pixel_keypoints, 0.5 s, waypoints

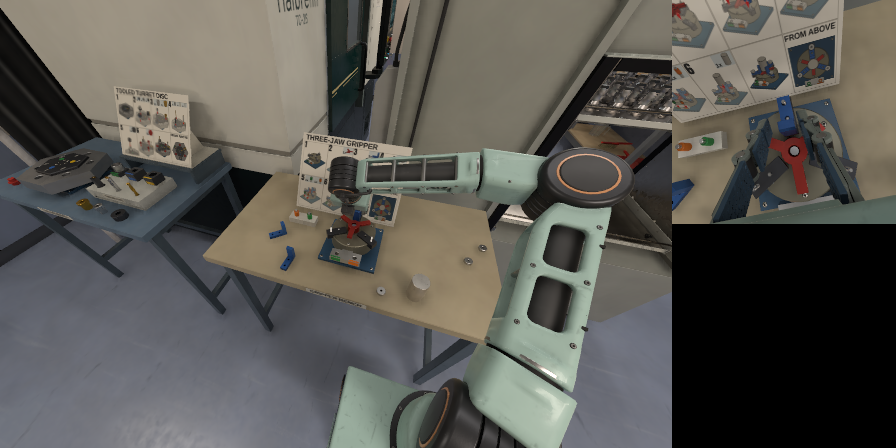R 66 -50 737, 17 17 97, 96 20 -20, 38. Base. Head 17 47. Camera 660, 0 -69 -73

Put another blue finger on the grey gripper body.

R487457476481471475498471490 B500500500
